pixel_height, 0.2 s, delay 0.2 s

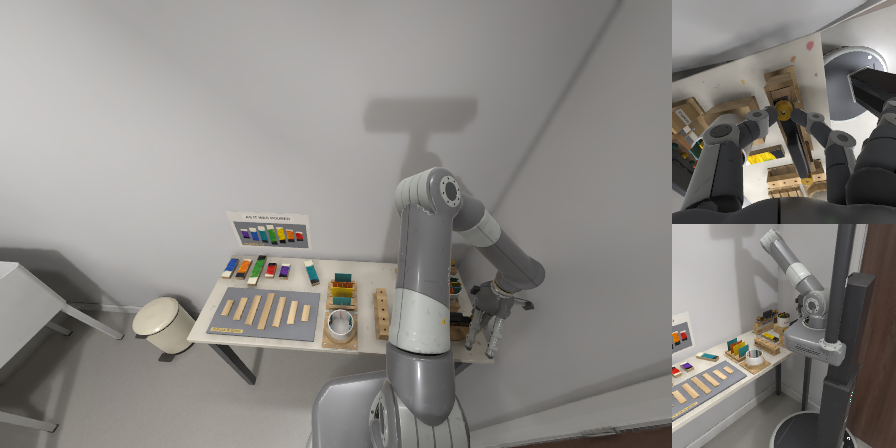R 500 780 369, 0 100 1, -40 1 -92, 16, tips 0 -20 176, 30 125 157, 0 19 178, -30 125 157. Base. Camera 923, 0 67 74, 100 0 0

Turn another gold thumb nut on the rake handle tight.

R476315147499557500501t500500500i500501499m500499500r500500500 B500500500
